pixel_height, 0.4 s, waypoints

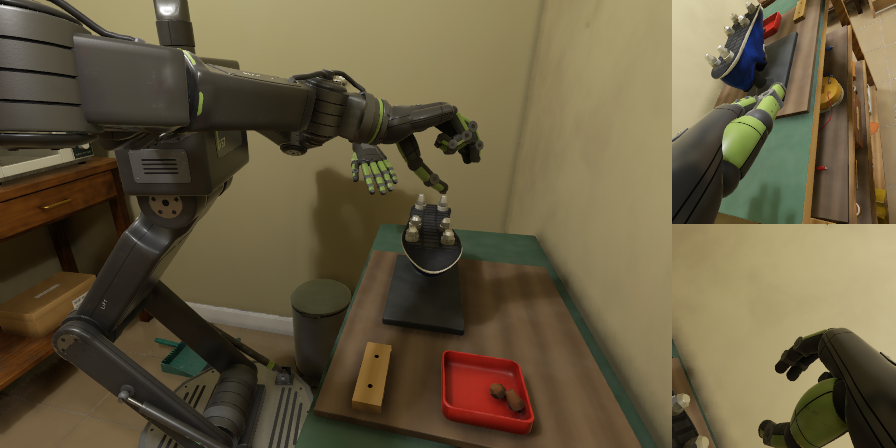R 173 134 530, 64 76 -5, 71 -57 42, 50, tips 15 15 124, 24 79 126, 7 79 125, -10 40 66, -21 40 59. L 70 288 933, 1 100 -8, -26 8 96, 28, tips 56 -104 74, 27 -139 102, 4 -154 102, -18 -145 97, -40 -123 85. Base. Camera 400, -1 38 93, 100 2 0

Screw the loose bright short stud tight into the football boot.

done
